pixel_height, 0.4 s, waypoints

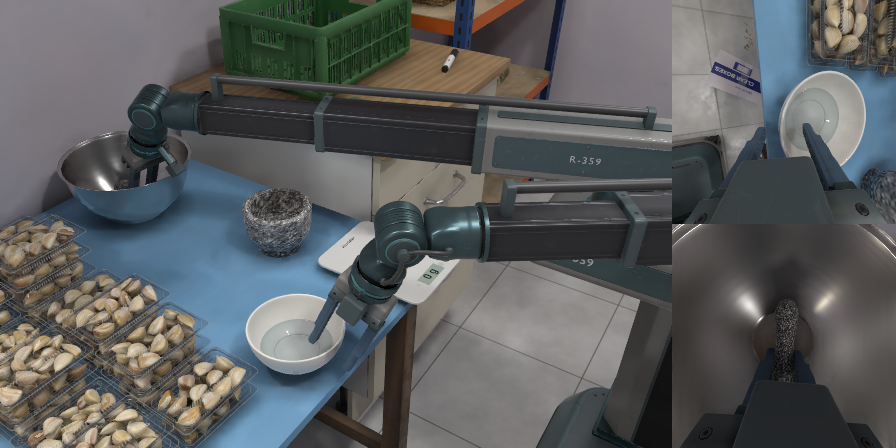R -405 692 1153, -30 91 29, 69 0 72, 26. L -12 695 706, -37 92 10, -78 -36 51, 54. Camera 746, -1 56 83, 100 1 0

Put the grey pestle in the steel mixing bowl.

R141196044501500501474 L332353040500500501500
